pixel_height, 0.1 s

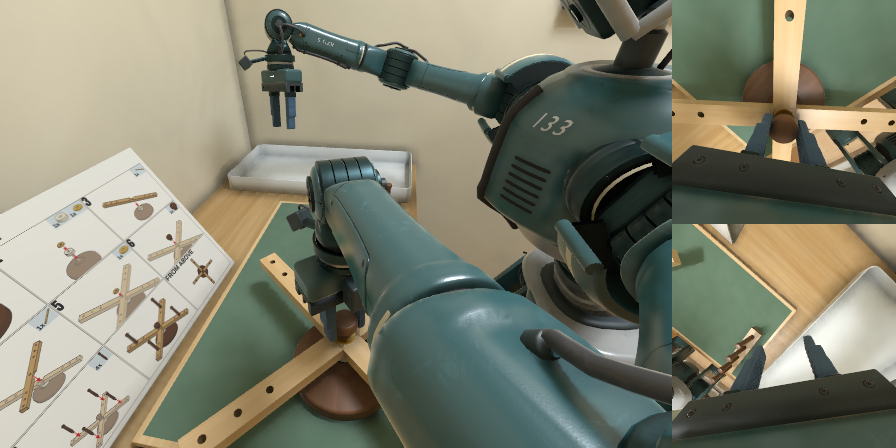R -138 244 800, -3 98 -20, -67 13 73, 54. L 4 360 276, 0 100 0, 88 0 48, 34. Base. Camera 474, -1 57 82, 100 2 0

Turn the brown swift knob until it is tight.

R283122230 L344323114500505500490
